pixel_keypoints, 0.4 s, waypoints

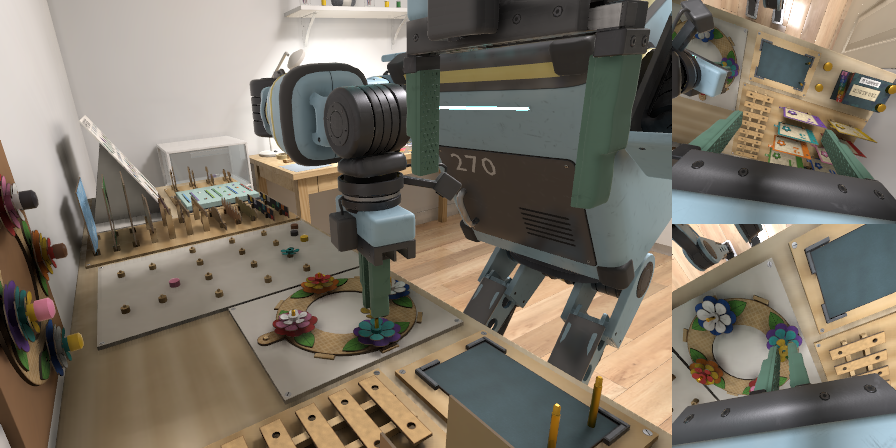R 47 91 477, 7 94 33, 32 29 -90, 13. L 101 -36 260, 7 94 33, 55 24 -80, 110. Base. Camera 298, -7 -94 -33

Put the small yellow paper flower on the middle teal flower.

R535482507534616502544633511 L668116500 B500500500
